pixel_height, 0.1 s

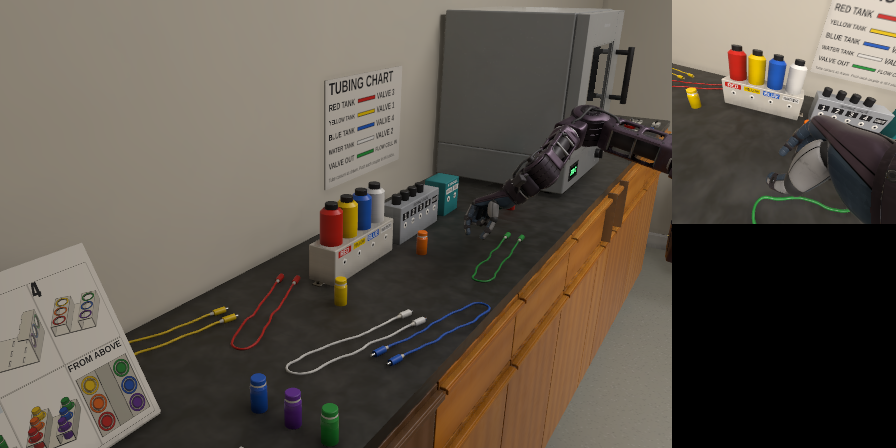R 331 541 1400, -34 87 -35, -73 -1 68, 15, tips 13 20 104, 13 58 105, 5 36 63, -8 34 56, -18 33 50. Base. Camera 653, 0 35 94, 100 -1 0

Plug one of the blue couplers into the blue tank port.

R482233113498501501493t500502500i500497500m500500499r500499500l499500500 B500500500
